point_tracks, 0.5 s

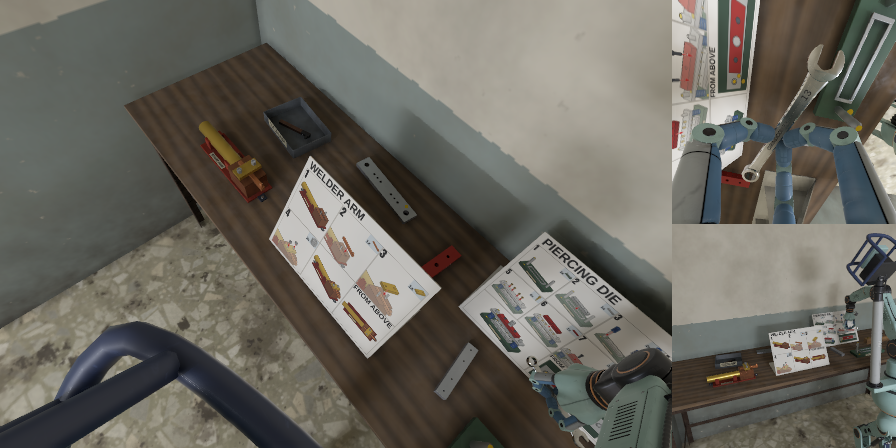R 421 342 704, -7 48 87, -91 32 -25, 8, tips 0 -20 132, 6 4 132, -7 4 132. Base. Camera 930, 6 -48 -88
0: (589.2, 391.2, 0.599)
1: (552.5, 392.4, 0.707)
2: (541.8, 398.6, 0.700)
3: (0.000, -0.020, 0.132)
4: (0.006, 0.004, 0.132)
5: (-0.007, 0.004, 0.132)
base: (0.000, 0.000, 0.000)

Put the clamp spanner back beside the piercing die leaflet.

0: (548.4, 397.7, 0.700)
1: (520.9, 398.3, 0.807)
2: (514.0, 402.3, 0.803)
3: (0.000, -0.016, 0.131)
4: (0.003, 0.001, 0.129)
5: (-0.003, 0.002, 0.129)
